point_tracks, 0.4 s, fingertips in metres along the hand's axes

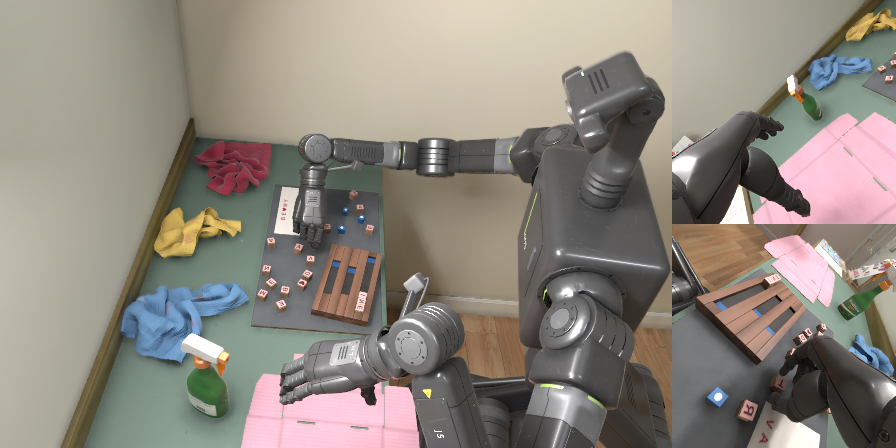R -50 37 1366, -8 71 70, -1 70 -71, 15, tips 15 26 124, 16 68 125, 6 43 74, -10 40 66, -21 39 59. L -7 239 812, -8 71 70, 97 21 -10, 96, tips 15 12 123, 21 -106 124, 4 -106 125, -13 -107 122, -28 -104 102. Base. Camera 1014, 8 -71 -70
0: (317.1, 201.9, 1.282)
1: (314.6, 232.8, 1.378)
2: (314.1, 243.2, 1.354)
3 thumb: (0.015, 0.026, 0.124)
4 index: (0.016, 0.068, 0.125)
5 middle: (0.006, 0.043, 0.074)
6 ring: (-0.010, 0.040, 0.066)
7 little: (-0.021, 0.039, 0.059)
10: (336.4, 341.4, 0.728)
11: (369.1, 397.4, 0.806)
12: (291.3, 378.5, 0.818)
13 thumb: (0.015, 0.012, 0.123)
14 index: (0.021, -0.106, 0.124)
15 middle: (0.004, -0.106, 0.125)
16 ring: (-0.013, -0.107, 0.122)
17 little: (-0.028, -0.104, 0.102)
base: (0.000, 0.000, 0.000)

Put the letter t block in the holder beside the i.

0: (317.3, 201.6, 1.281)
1: (314.7, 233.1, 1.376)
2: (314.2, 242.4, 1.354)
3 thumb: (0.015, 0.029, 0.124)
4 index: (0.016, 0.064, 0.125)
7 little: (-0.022, 0.039, 0.059)
10: (336.3, 341.5, 0.728)
11: (368.9, 397.5, 0.806)
12: (291.2, 378.6, 0.818)
